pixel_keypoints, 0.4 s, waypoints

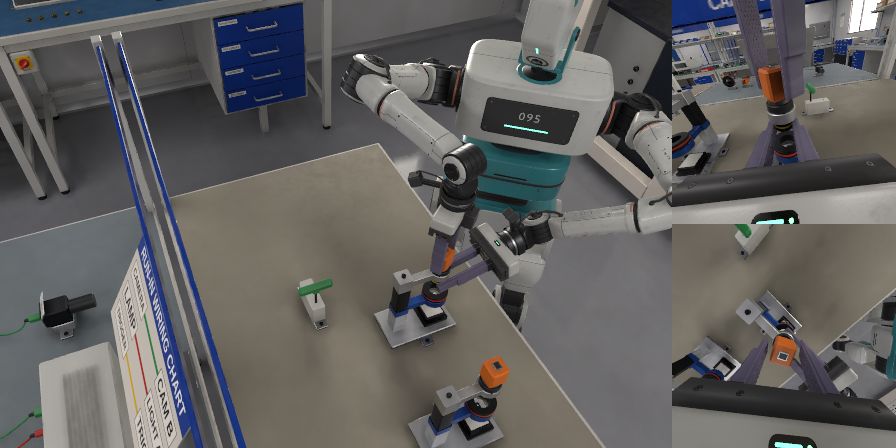R 227 70 1195, -1 68 73, 51 -63 59, 58. L 227 124 1251, -89 45 -7, -39 -67 63, 29. Base. Camera 1135, 1 -69 -73

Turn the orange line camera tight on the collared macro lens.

R614488500612568498598527502 L647545499598577493602587507 B500500500
